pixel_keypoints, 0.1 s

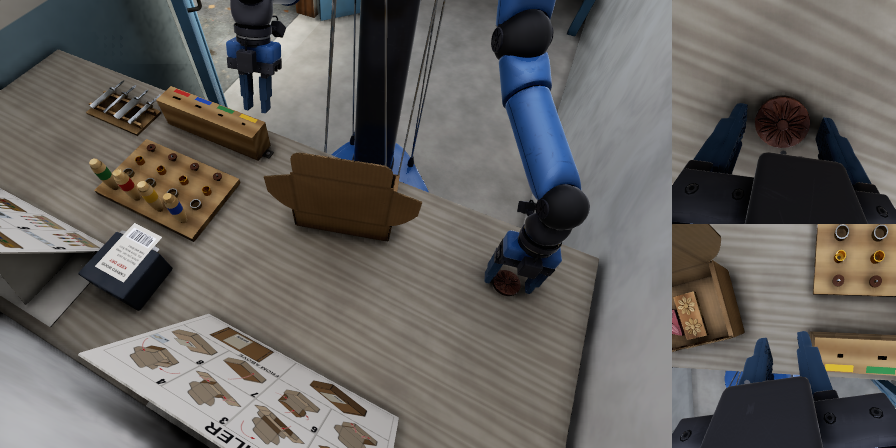R -166 -253 804, -8 78 62, -97 -21 15, 28. L 362 117 795, -4 65 76, -96 -24 15, 72. Base. Camera 770, -1 -51 -86

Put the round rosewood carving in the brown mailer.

R417229500 L694533509649575507691592508 B500500500
